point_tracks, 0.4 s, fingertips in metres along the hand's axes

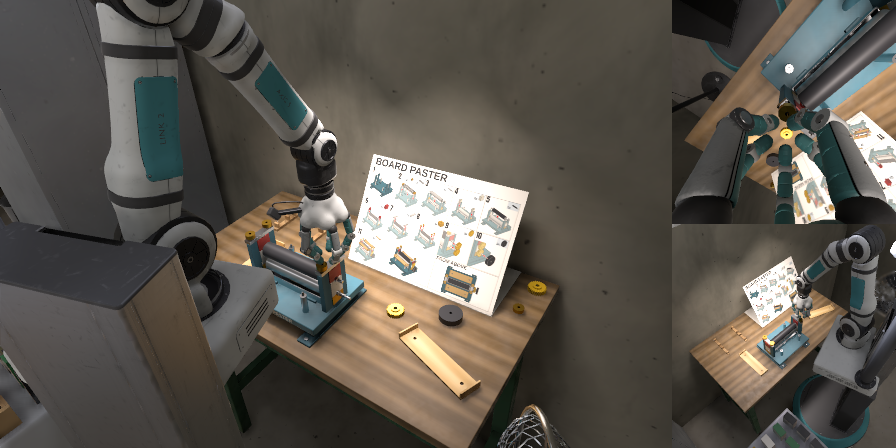R -18 62 1030, 9 83 55, 73 -44 53, 29, tips 0 -23 146, 20 -8 145, 14 17 145, -12 19 146, -22 -6 146. Base. Camera 841, -9 -83 -56
0: (320.7, 204.7, 0.963)
1: (318.4, 257.2, 1.017)
2: (335.1, 246.6, 1.043)
3 thumb: (0.000, -0.023, 0.146)
4 index: (0.020, -0.008, 0.145)
5 middle: (0.014, 0.017, 0.145)
6 ring: (-0.012, 0.019, 0.146)
7 little: (-0.022, -0.006, 0.146)
base: (0.000, 0.000, 0.000)

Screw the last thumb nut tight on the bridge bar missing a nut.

0: (373.7, 202.0, 0.951)
1: (364.1, 260.2, 0.991)
2: (388.3, 241.1, 1.040)
3 thumb: (0.000, -0.041, 0.146)
4 index: (0.039, -0.013, 0.146)
5 middle: (0.024, 0.033, 0.147)
6 ring: (-0.024, 0.033, 0.146)
7 little: (-0.040, -0.013, 0.146)
